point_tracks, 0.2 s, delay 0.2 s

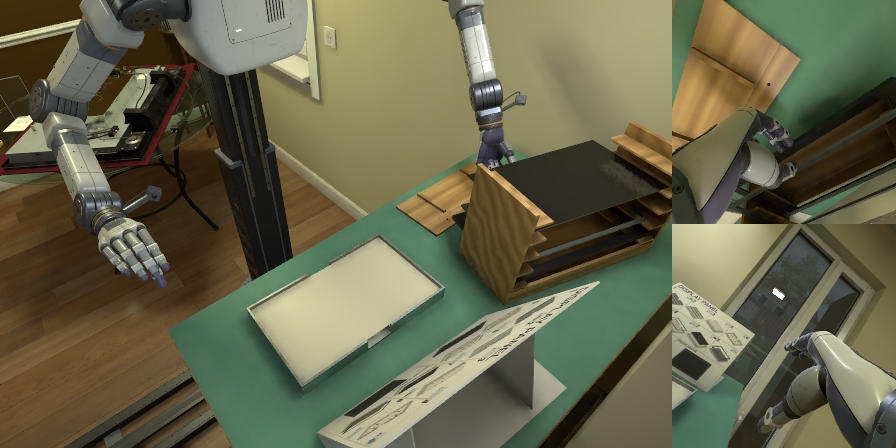R -302 87 721, 59 81 -7, 35 -34 -87, 96, tips 15 -12 123, 21 106 124, 4 106 125, -13 107 122, -28 104 102. L 453 -118 1078, 34 84 -43, 8 -48 -87, 20, tips 15 -30 124, 24 -64 126, 6 -64 125, -10 -40 66, -21 -39 60. Base. Camera 763, -5 -74 -68
0: (120.8, 217.1, 0.730)
1: (159.6, 280.8, 0.772)
2: (158.6, 265.2, 0.670)
3: (0.015, -0.012, 0.123)
4: (0.021, 0.106, 0.124)
5: (0.004, 0.106, 0.125)
6: (-0.013, 0.107, 0.122)
7: (-0.028, 0.104, 0.102)
10: (488.2, 141.8, 1.130)
11: (515.1, 172.5, 1.061)
12: (508.2, 181.4, 1.096)
13: (0.015, -0.030, 0.124)
14: (0.024, -0.064, 0.126)
15: (0.006, -0.064, 0.125)
16: (-0.010, -0.040, 0.066)
17: (-0.021, -0.039, 0.060)
base: (0.000, 0.000, 0.000)

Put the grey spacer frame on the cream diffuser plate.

0: (120.7, 216.9, 0.730)
1: (159.5, 280.5, 0.772)
2: (158.5, 264.8, 0.670)
10: (489.2, 142.3, 1.127)
11: (516.2, 173.2, 1.059)
12: (509.2, 182.1, 1.094)
13: (0.015, -0.029, 0.124)
14: (0.023, -0.065, 0.126)
15: (0.006, -0.064, 0.126)
17: (-0.021, -0.039, 0.059)
